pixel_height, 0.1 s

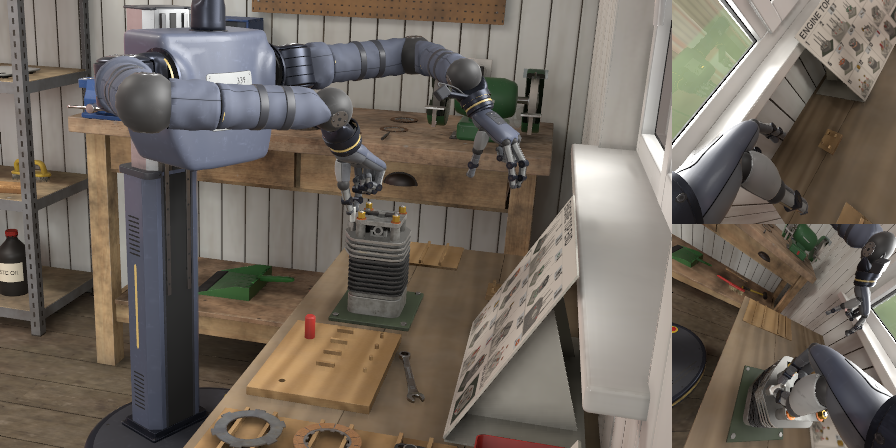R 47 422 1504, 0 100 0, 57 0 82, 0, tips 15 38 124, 16 58 124, 7 44 67, -10 40 59, -21 39 54. L 341 401 1697, -1 100 0, -73 -1 68, 94, tips 15 8 124, 24 -101 125, 6 -101 125, -10 -41 66, -21 -39 60. Base. Camera 608, 1 29 96, 100 -4 0

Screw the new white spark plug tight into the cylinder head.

R352205187500530500501t502512496i501491497m500500498r500501498l500500499 L492175208500500500500t500500500i500500500m500501500l500500500 B500500500
